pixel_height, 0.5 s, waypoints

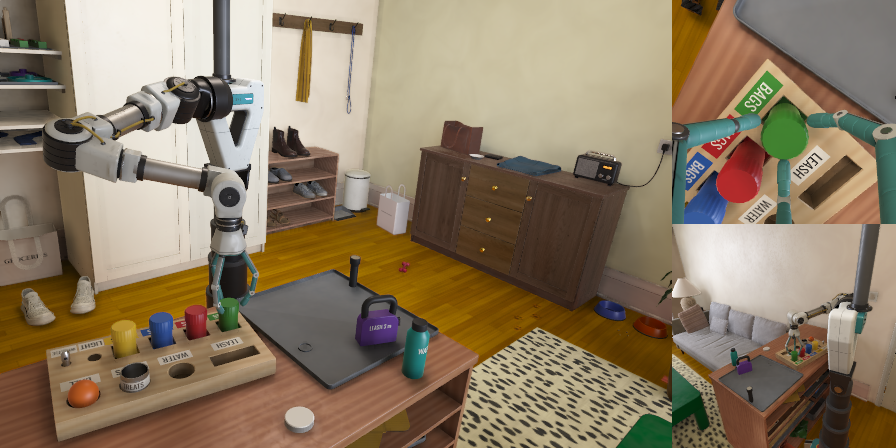R -223 632 1078, 0 100 0, 70 0 -71, 58, tips 0 -35 199, 30 18 199, -31 17 200. Base. Camera 738, 3 35 94, 100 -8 0

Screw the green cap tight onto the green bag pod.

R227303102500404500488t500507500i494496500m503498500 B500500500
